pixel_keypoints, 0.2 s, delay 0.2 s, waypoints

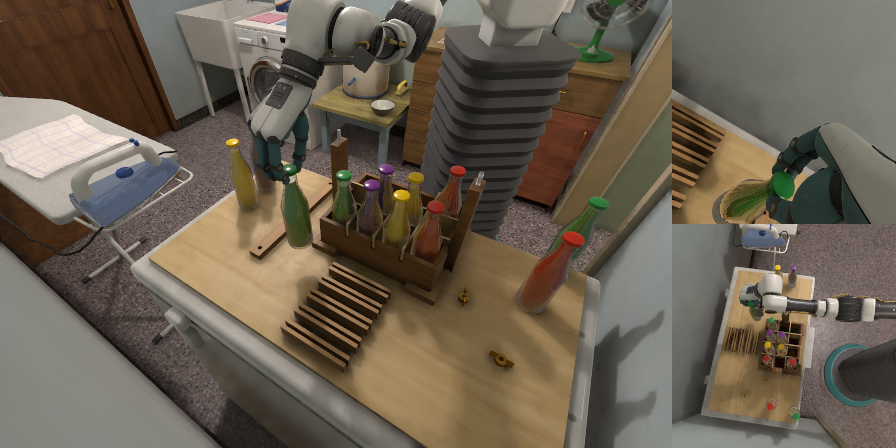R -79 -90 552, 2 71 70, -63 55 -54, 18, tips 16 31 124, 24 64 125, 6 63 125, -9 40 59, -21 40 53. Base. Camera 1425, -3 -71 -70

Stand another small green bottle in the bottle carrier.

R462212336475343359466354366t501517494i499492498m500490496r499502498l500501498 B500500500
